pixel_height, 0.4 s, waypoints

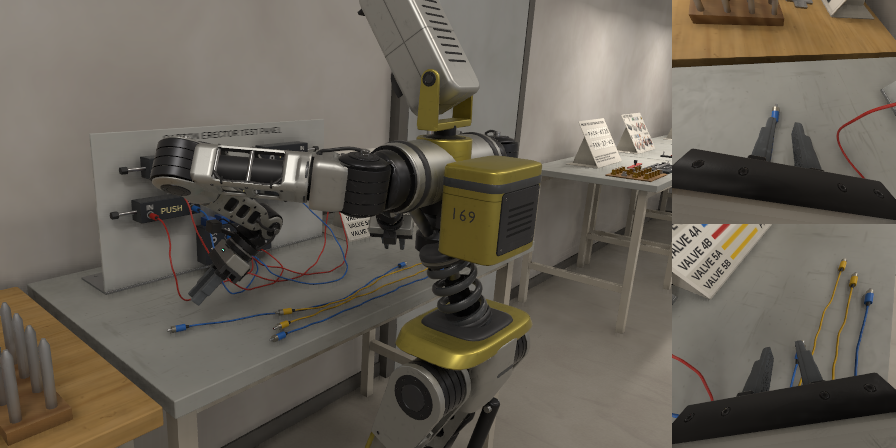R 171 457 1449, 19 72 67, 97 -3 -24, 32. L -279 458 1068, -65 71 -29, -40 0 92, 24. Base. Camera 526, 1 27 96, 100 -2 0

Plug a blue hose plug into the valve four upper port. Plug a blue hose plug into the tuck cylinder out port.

R401249052503512503500 L180307052500487500500 B500500500
